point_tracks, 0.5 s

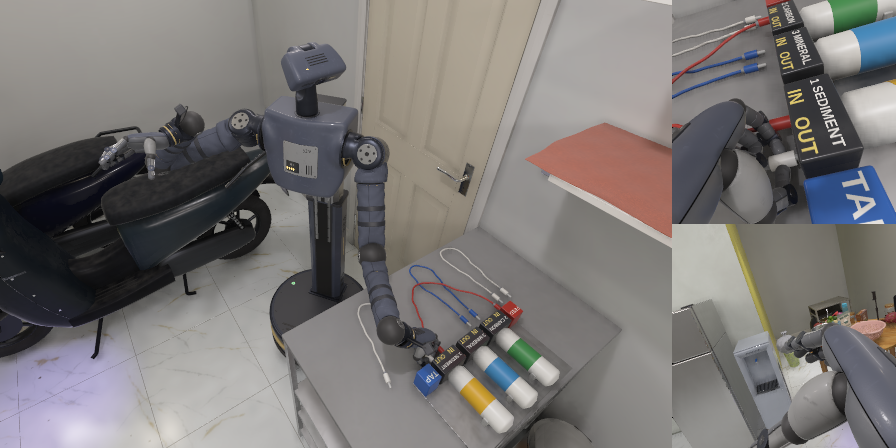R -545 -145 982, -16 92 -36, -93 -26 -25, 96, tips 15 -12 123, 21 106 124, 4 106 125, -13 107 122, -28 104 102. L 276 401 1103, 25 87 42, -71 47 -53, 1, tips 15 -35 105, 19 -58 107, 7 -45 63, -10 -43 56, -22 -42 51. Camera 1058, 1 -74 -67
0: (142.9, 130.0, 1.025)
1: (150.4, 174.4, 0.996)
2: (103.0, 161.1, 0.967)
3: (0.015, -0.012, 0.123)
4: (0.021, 0.106, 0.124)
5: (0.004, 0.106, 0.125)
6: (-0.013, 0.107, 0.122)
7: (-0.028, 0.104, 0.102)
10: (422.4, 328.7, 1.052)
11: (426.7, 361.6, 1.097)
12: (430.9, 356.8, 1.108)
13: (0.015, -0.035, 0.105)
14: (0.019, -0.058, 0.107)
15: (0.007, -0.045, 0.063)
16: (-0.010, -0.043, 0.056)
17: (-0.022, -0.042, 0.051)

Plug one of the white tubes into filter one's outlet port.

0: (143.2, 130.2, 1.024)
1: (150.7, 174.7, 0.995)
2: (103.2, 161.4, 0.966)
10: (425.8, 331.6, 1.044)
11: (430.4, 364.5, 1.090)
12: (434.2, 359.8, 1.101)
13: (0.021, -0.056, 0.092)
14: (0.024, -0.038, 0.093)
16: (-0.010, -0.044, 0.055)
17: (-0.021, -0.042, 0.051)
